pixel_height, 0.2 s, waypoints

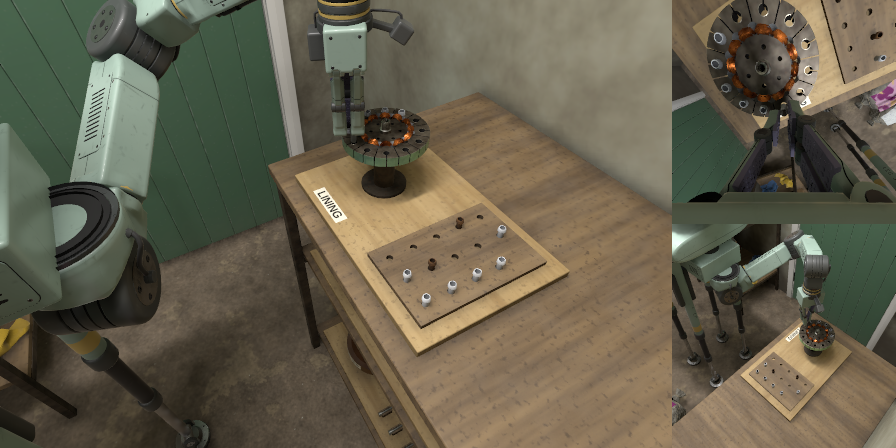R -1 337 527, 0 100 0, 0 0 -100, 10. Base. Camera 501, -4 73 69, 100 6 0

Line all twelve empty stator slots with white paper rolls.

R348126152500500500498 B500500500
